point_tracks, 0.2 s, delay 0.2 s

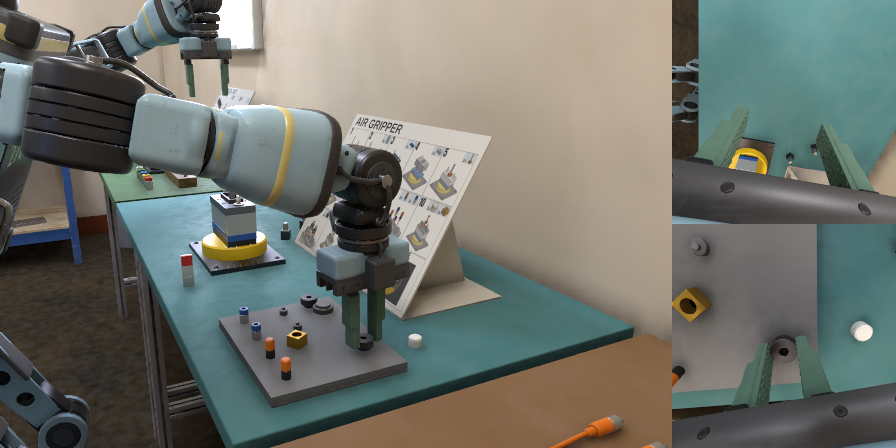R 36 142 749, 2 96 28, 83 -17 53, 24. L -303 -317 1381, 1 96 27, 90 -13 41, 68. Base. Camera 381, -1 -96 -28
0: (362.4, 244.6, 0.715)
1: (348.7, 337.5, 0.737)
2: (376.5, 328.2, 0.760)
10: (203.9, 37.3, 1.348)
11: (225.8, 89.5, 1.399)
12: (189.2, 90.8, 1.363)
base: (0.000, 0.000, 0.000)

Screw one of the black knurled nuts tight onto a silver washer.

0: (347.4, 195.4, 0.729)
1: (343.0, 286.2, 0.756)
2: (354.3, 282.1, 0.769)
10: (203.9, 37.2, 1.348)
11: (225.8, 89.4, 1.399)
12: (189.1, 90.7, 1.363)
